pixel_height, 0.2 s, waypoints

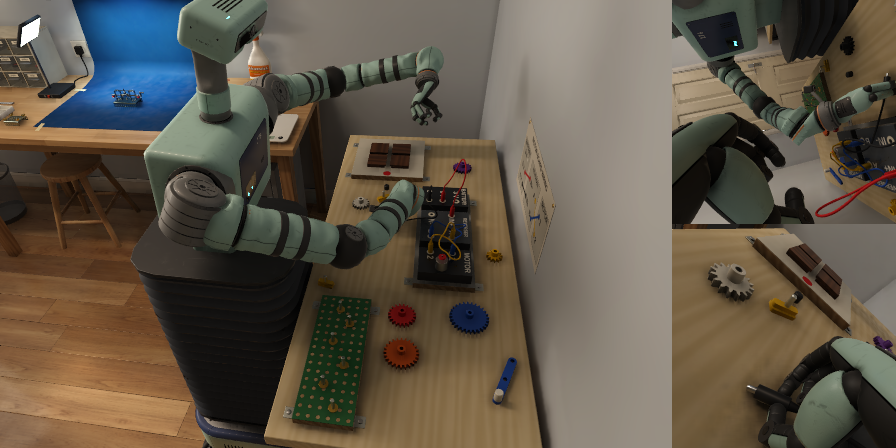R 121 901 1056, -10 99 2, 20 0 98, 2, tips 15 27 90, 16 47 91, 5 37 59. L 228 656 1191, 43 61 -67, 78 13 62, 14, tips 14 -21 90, 14 -58 92, 5 -37 62. Base. Camera 907, -4 64 77, 100 6 0

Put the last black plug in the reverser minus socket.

R395222014500500499498t501510496i502491495m500500498 L431123251500500500501t499500500i500500500m500500499
